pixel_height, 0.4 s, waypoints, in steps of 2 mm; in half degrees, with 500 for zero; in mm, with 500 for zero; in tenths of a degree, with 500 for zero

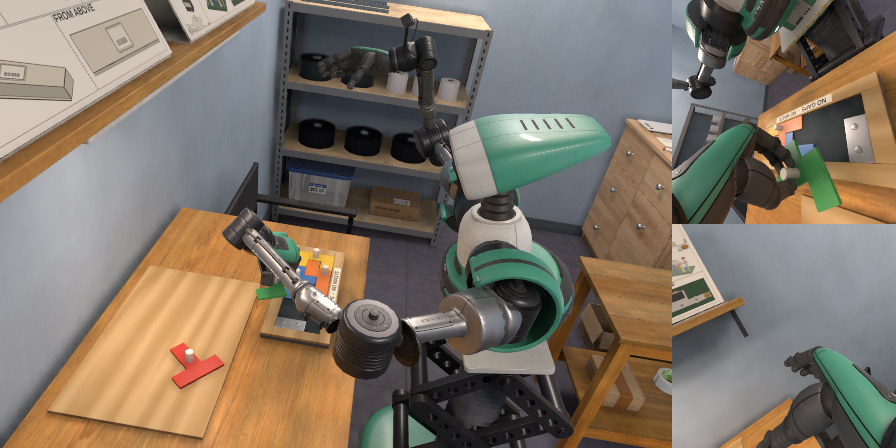R 44 360 1273, -72 49 -49, -61 -11 79, 96, tips 15 -12 123, 21 106 124, 4 106 125, -13 107 122, -28 104 102. L -48 729 943, -18 92 35, -88 1 -48, 9, tips 14 -32 124, 24 -57 125, 6 -56 125, -10 -43 56, -22 -42 51. Base. Camera 1684, 6 52 85, 99 -12 0

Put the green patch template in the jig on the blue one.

R336074662500500500500 L301274473497548498491t501492498i499504499m500503499r500500500l500501501 B500500500
